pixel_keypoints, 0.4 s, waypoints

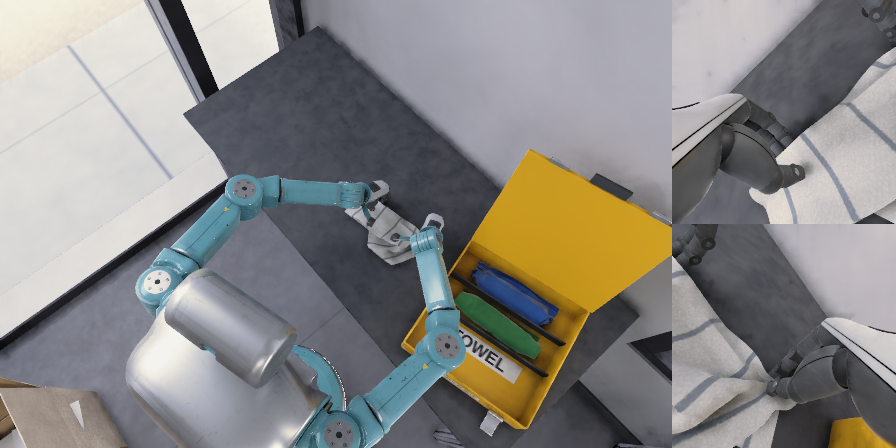R 277 35 1399, 5 39 92, 48 -82 32, 0, tips 15 39 126, 21 51 126, 6 52 125. L 128 -63 1447, 4 39 92, -70 67 -25, 22, tips 15 -28 124, 21 -66 125, 4 -65 125. Base. Camera 1339, -4 -39 -92

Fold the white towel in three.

R596492500t504534484i497477489m499489495 L541442500534476499545461501t500502500i500498500m499499501 B500500500
